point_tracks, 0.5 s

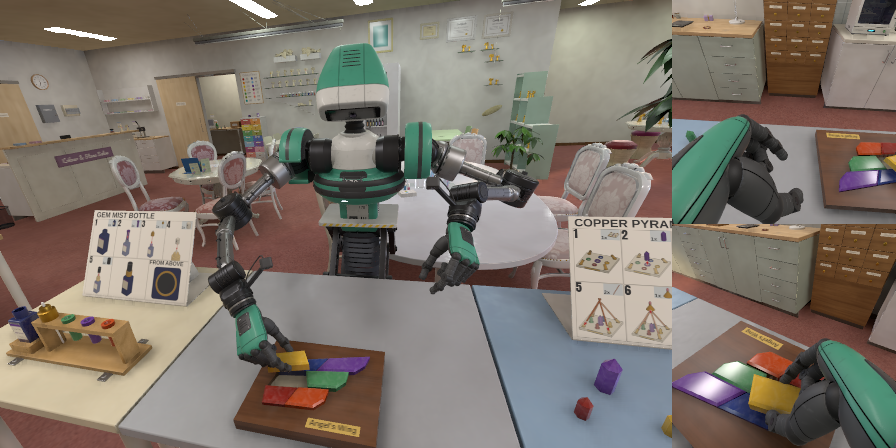R -104 287 650, 64 70 33, 6 38 -92, 20, tips 15 23 124, 15 70 125, 6 45 63, -11 42 56, -22 42 51. L 196 119 635, -55 80 24, -13 -37 92, 23, tips 15 -21 124, 15 -73 125, 7 -44 74, -10 -40 66, -21 -39 60. Base. Camera 579, -7 -92 -38
0: (245.3, 323.8, 0.611)
1: (287.2, 349.5, 0.668)
2: (285.6, 364.1, 0.632)
3: (0.015, 0.023, 0.124)
4: (0.015, 0.070, 0.125)
5: (0.006, 0.045, 0.063)
6: (-0.011, 0.042, 0.056)
7: (-0.022, 0.042, 0.051)
10: (465.8, 234.6, 0.606)
11: (424.4, 274.6, 0.655)
12: (433.0, 285.7, 0.616)
13: (0.015, -0.021, 0.124)
14: (0.015, -0.073, 0.125)
15: (0.007, -0.044, 0.074)
16: (-0.010, -0.040, 0.066)
17: (-0.021, -0.039, 0.060)
base: (0.000, 0.000, 0.000)

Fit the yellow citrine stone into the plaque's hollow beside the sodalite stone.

0: (243.7, 327.5, 0.607)
1: (285.6, 360.3, 0.647)
2: (282.6, 369.8, 0.624)
3: (0.017, 0.036, 0.122)
4: (0.017, 0.059, 0.122)
5: (0.006, 0.045, 0.062)
6: (-0.011, 0.043, 0.056)
10: (465.9, 234.7, 0.607)
11: (424.5, 274.6, 0.655)
12: (433.1, 285.7, 0.616)
13: (0.015, -0.020, 0.124)
15: (0.006, -0.044, 0.075)
